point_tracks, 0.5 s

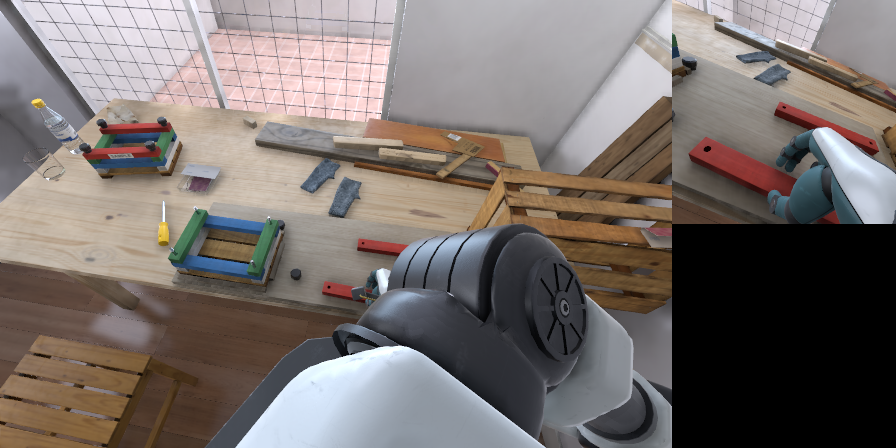R 92 184 779, -30 51 81, 21 -79 58, 31, tips 16 26 123, 23 72 125, 6 73 124, -10 40 64, -21 39 58. Base. Head -51 54. Camera 793, 0 -59 -81
0: (390.1, 276.2, 0.682)
1: (368.2, 301.8, 0.765)
2: (371.0, 283.9, 0.794)
3: (0.016, 0.026, 0.123)
4: (0.023, 0.072, 0.125)
5: (0.006, 0.073, 0.124)
6: (-0.010, 0.040, 0.064)
7: (-0.021, 0.039, 0.058)
base: (0.000, 0.000, 0.000)
head: (-0.882, 0.939)

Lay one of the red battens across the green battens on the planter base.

0: (388.9, 278.8, 0.695)
1: (367.1, 305.5, 0.774)
2: (370.5, 284.3, 0.810)
3: (0.015, 0.019, 0.125)
4: (0.023, 0.075, 0.125)
5: (0.006, 0.075, 0.125)
6: (-0.010, 0.040, 0.066)
7: (-0.021, 0.039, 0.060)
